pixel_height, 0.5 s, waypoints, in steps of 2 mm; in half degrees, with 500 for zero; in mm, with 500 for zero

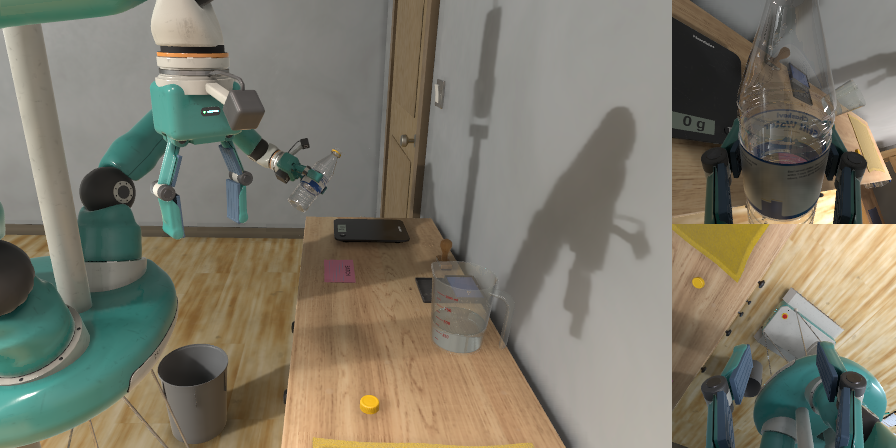R -129 175 464, 0 100 0, -76 0 -65, 58. L -38 391 1329, 83 29 -48, -16 -70 -69, 58. Camera 1356, 1 36 93, 100 -2 0

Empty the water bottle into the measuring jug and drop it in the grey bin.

L286194449525486502497
